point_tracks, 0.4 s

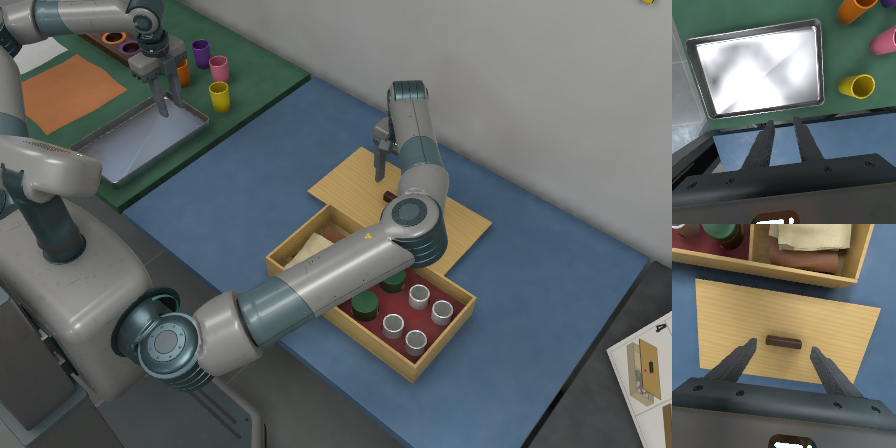R 146 -86 1463, 1 64 77, -76 -50 42, 100. L -408 -290 1559, 1 64 77, 65 -59 48, 35. Base. Camera 1153, -1 -64 -77
0: (401.5, 148.2, 1.370)
1: (418.8, 198.4, 1.437)
2: (377.5, 174.0, 1.488)
10: (159.2, 65.4, 1.467)
11: (178.5, 100.2, 1.573)
12: (161.2, 111.3, 1.546)
base: (0.000, 0.000, 0.000)

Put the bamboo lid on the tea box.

0: (401.3, 159.5, 1.402)
1: (418.2, 208.1, 1.469)
2: (377.9, 183.9, 1.520)
10: (159.2, 65.4, 1.467)
11: (178.5, 100.2, 1.573)
12: (161.2, 111.4, 1.546)
base: (0.000, 0.000, 0.001)
